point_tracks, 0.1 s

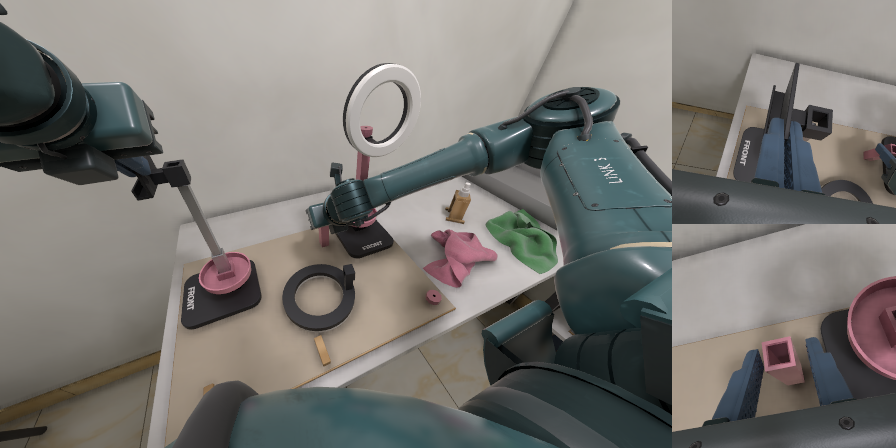R -32 -13 582, -28 13 95, 92 -25 31, 39. L -257 -74 285, -30 10 95, 92 -25 31, 3. Base. Head -24 40. Camera 466, 0 -77 -64
0: (336.1, 209.6, 0.468)
1: (312.0, 220.9, 0.573)
2: (333.3, 215.2, 0.591)
10: (45.2, 110.6, 0.171)
11: (143.8, 163.4, 0.289)
12: (122.1, 166.4, 0.282)
base: (0.000, 0.000, 0.000)
head: (-0.412, 0.700)

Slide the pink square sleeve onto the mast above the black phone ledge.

0: (336.3, 209.7, 0.468)
1: (312.1, 220.9, 0.573)
2: (333.4, 215.3, 0.591)
10: (56.0, 124.7, 0.178)
11: (146.7, 171.0, 0.295)
12: (128.4, 173.7, 0.289)
